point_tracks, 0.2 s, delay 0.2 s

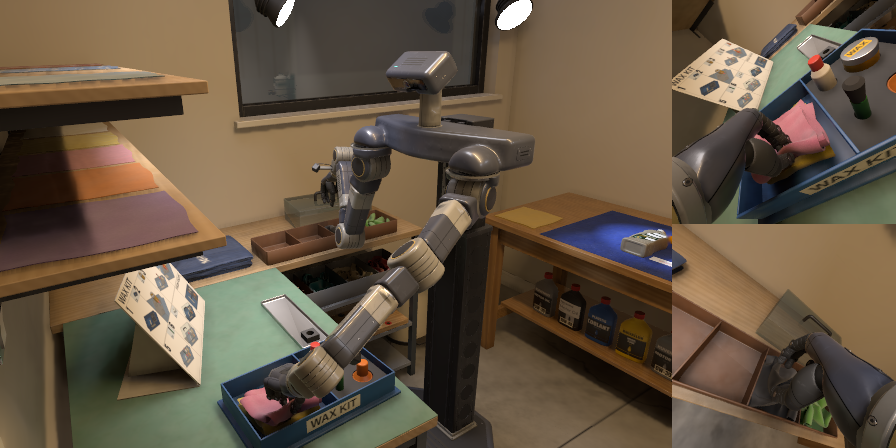R -28 -91 1905, 3 94 35, -43 -30 85, 36, tips 15 21 124, 24 72 126, 6 72 125, -10 41 66, -21 39 60. L -97 390 1021, -7 88 48, 57 43 -70, 2, tips 15 -36 125, 22 -54 126, 5 -52 126, -10 -43 56, -22 -42 51. Base. Camera 1576, -3 -94 -35
0: (327.0, 171.6, 1.863)
1: (331.0, 202.4, 1.882)
2: (325.3, 198.8, 1.929)
3: (0.015, 0.021, 0.124)
4: (0.024, 0.072, 0.126)
5: (0.006, 0.072, 0.125)
6: (-0.010, 0.041, 0.066)
7: (-0.021, 0.039, 0.060)
10: (291.7, 362.8, 0.964)
11: (292.7, 407.0, 1.013)
12: (287.7, 400.0, 1.029)
13: (0.015, -0.036, 0.125)
14: (0.022, -0.054, 0.126)
15: (0.005, -0.052, 0.126)
16: (-0.010, -0.043, 0.056)
17: (-0.022, -0.042, 0.051)
base: (0.000, 0.000, 0.000)

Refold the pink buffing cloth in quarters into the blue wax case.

0: (326.9, 171.6, 1.863)
1: (331.0, 202.4, 1.882)
2: (325.2, 198.7, 1.929)
6: (-0.010, 0.041, 0.065)
10: (291.7, 362.8, 0.964)
11: (295.3, 410.8, 1.006)
12: (285.1, 396.5, 1.037)
13: (0.015, -0.025, 0.124)
14: (0.024, -0.069, 0.126)
15: (0.006, -0.068, 0.125)
16: (-0.010, -0.040, 0.065)
17: (-0.021, -0.040, 0.056)
